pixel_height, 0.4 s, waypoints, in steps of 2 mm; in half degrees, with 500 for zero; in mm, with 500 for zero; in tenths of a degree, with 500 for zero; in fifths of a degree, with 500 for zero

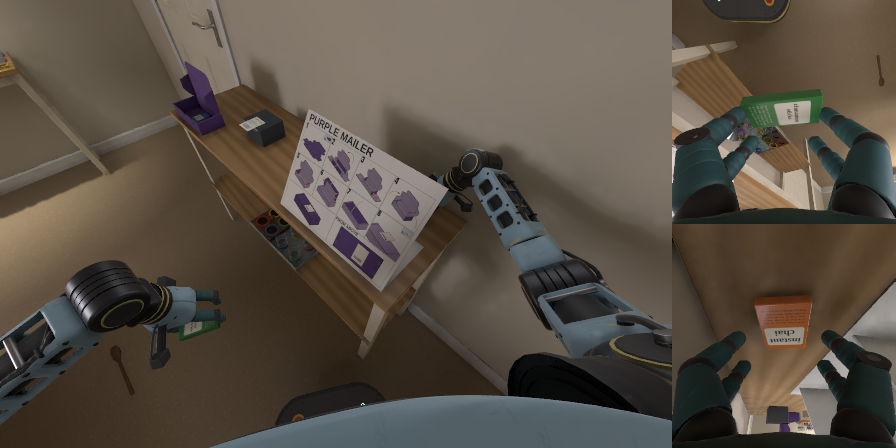R 249 581 510, -36 90 24, -56 0 -83, 78, tips 18 -48 131, 19 47 131, -19 47 131, -19 -47 131. L -285 530 169, 1 98 20, -98 5 -21, 74, tips 19 44 131, 19 -47 131, -19 -37 131, -19 36 131. Base. Head -12 53. Camera 1424, 0 80 60, 100 0 0

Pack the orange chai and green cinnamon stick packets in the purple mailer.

R413208410499499499501t500500500i500500500m500500500r500500500 L196313447500500500485t500493500i500512500m500503500r500497500 B500500500
